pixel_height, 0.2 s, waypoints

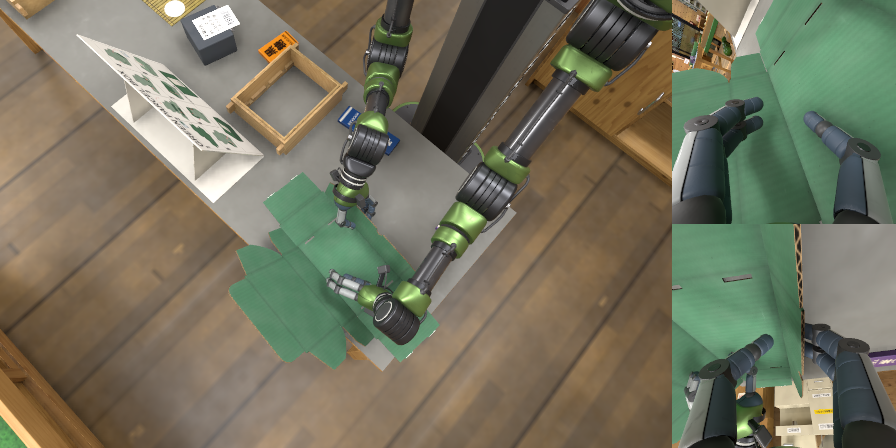R 110 1111 341, 23 93 -30, 78 0 62, 23, tips 0 -20 145, 12 20 147, -12 21 147. L 65 1128 193, -68 53 50, 66 74 11, 45, tips 0 31 145, 12 -31 146, -12 -31 146. Base. Camera 1167, 5 96 28, 100 -5 0

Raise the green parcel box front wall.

R355220043503495496477t500521491i500483494m500483494 L342276031501500499534t500534499i500500500m500500500 B500500500
